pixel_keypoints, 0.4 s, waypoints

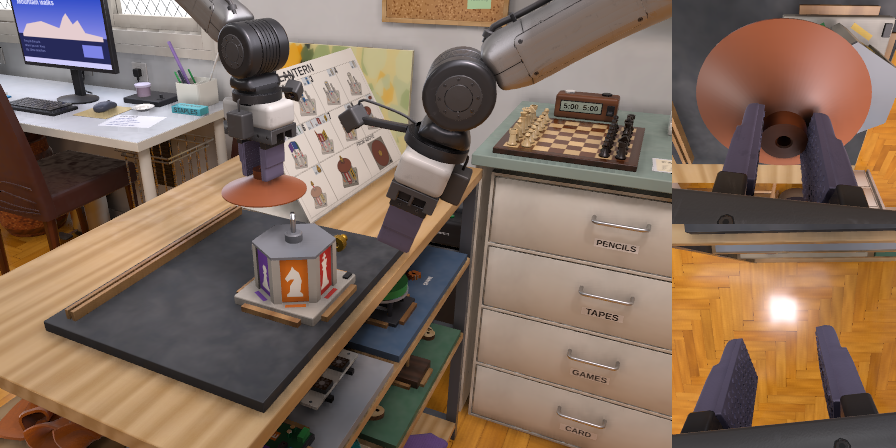R 76 3 702, -29 82 50, 31 -42 86, 44. L -109 -84 897, 2 90 44, 79 25 -56, 29. Base. Camera 513, -2 -90 -43

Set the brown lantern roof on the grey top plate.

R603365499558519500570486499 L447315449462446454441436451 B500500500
